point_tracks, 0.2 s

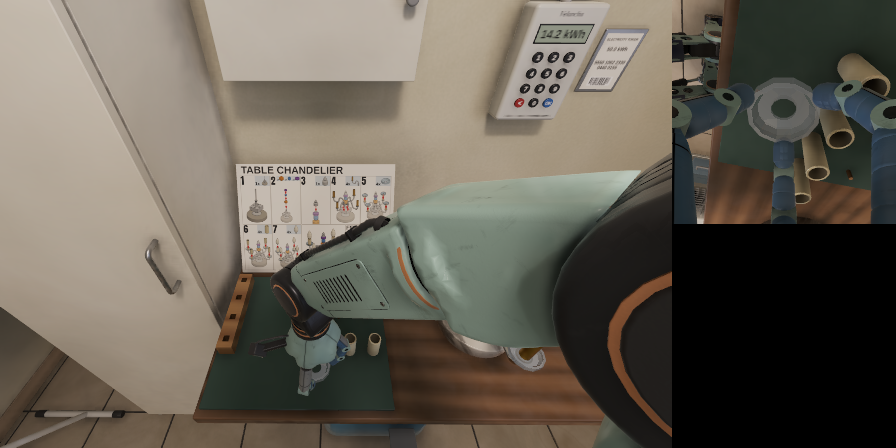R -39 269 543, 0 75 66, 23 -64 73, 49, tips 0 -33 146, 28 16 146, -28 16 146. Base. Head 0 41. Camera 636, 0 -75 -66
0: (311.5, 331.9, 0.464)
1: (309.4, 382.1, 0.518)
2: (319.6, 346.0, 0.568)
3: (0.000, -0.033, 0.146)
4: (0.028, 0.016, 0.146)
5: (-0.028, 0.016, 0.146)
base: (0.000, 0.000, 0.000)
head: (0.000, 0.716)

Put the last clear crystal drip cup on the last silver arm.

0: (329.0, 310.2, 0.453)
1: (327.2, 360.0, 0.512)
2: (333.2, 332.0, 0.552)
3: (0.000, -0.024, 0.143)
4: (0.014, 0.008, 0.142)
5: (-0.016, 0.009, 0.142)
